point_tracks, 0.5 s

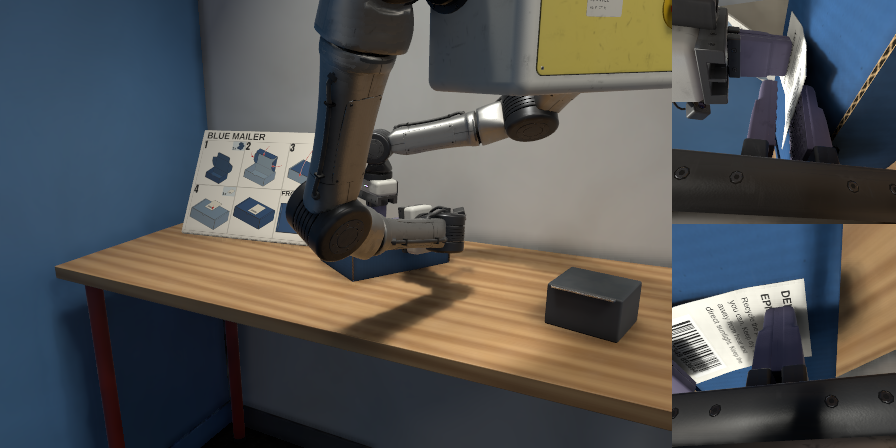R 93 -7 1321, 1 96 29, -44 -26 86, 0. L 134 6 1245, -43 -6 90, 10 99 12, 14. Camera 437, -2 -96 -27
0: (376.1, 169.1, 1.286)
1: (377.5, 221.2, 1.313)
2: (373.2, 219.0, 1.330)
10: (428.4, 229.6, 1.137)
11: (397.1, 233.3, 1.247)
12: (395.8, 217.7, 1.243)

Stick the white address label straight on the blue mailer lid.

0: (376.5, 171.1, 1.286)
1: (377.7, 223.2, 1.313)
2: (373.4, 220.9, 1.330)
10: (441.3, 232.5, 1.097)
11: (407.8, 236.2, 1.207)
12: (406.5, 220.1, 1.203)
